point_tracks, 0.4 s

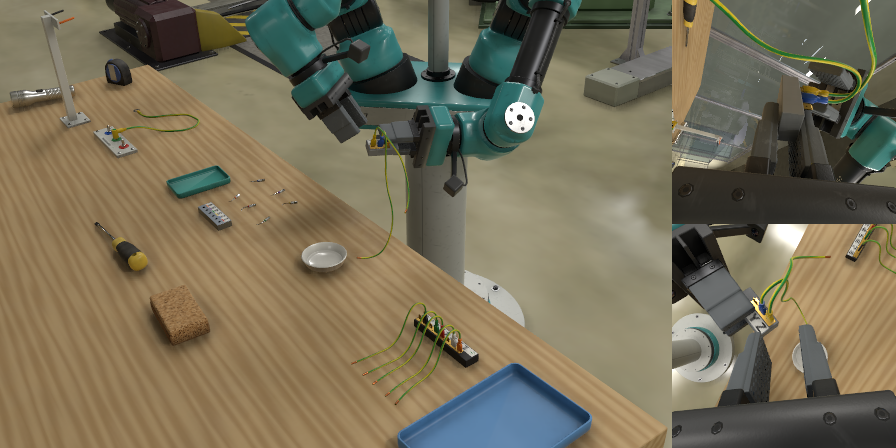R 23 -155 1230, 59 77 26, -33 52 -79, 28. L 83 -140 1278, -98 7 -20, 11 -64 -76, 13. Camera 1574, -6 -85 -53
0: (304.3, 63.6, 1.199)
1: (354.1, 119.2, 1.249)
2: (344.6, 131.9, 1.211)
10: (453.9, 134.5, 1.302)
11: (386.7, 130.7, 1.266)
12: (383.6, 145.3, 1.291)

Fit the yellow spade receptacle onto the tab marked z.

0: (318.9, 60.7, 1.179)
1: (352.4, 123.8, 1.246)
2: (347.9, 135.3, 1.205)
10: (459.5, 140.3, 1.297)
11: (390.7, 139.6, 1.271)
12: (389.5, 149.8, 1.284)
